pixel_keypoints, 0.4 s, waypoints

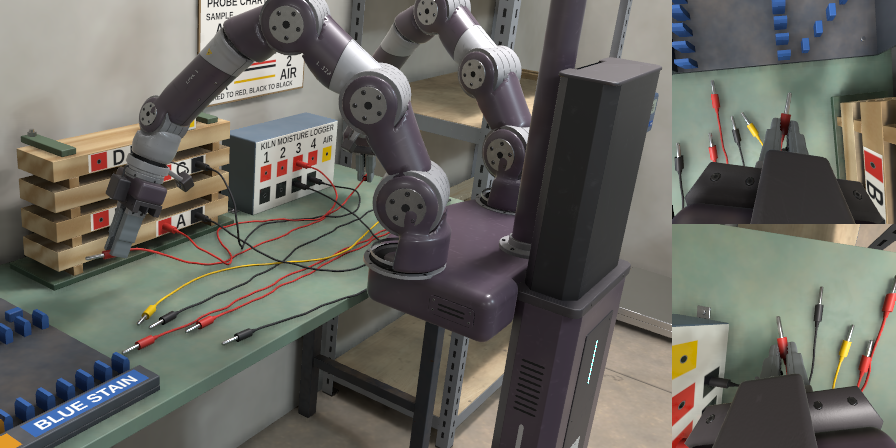R 71 -117 1914, 2 78 62, 96 16 -24, 12. L -356 38 1317, -37 92 12, -60 -33 72, 12. Base. Camera 651, 7 -93 -37

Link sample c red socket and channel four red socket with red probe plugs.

R534341491523408486531409492 L331378510304471520304477525 B500500500
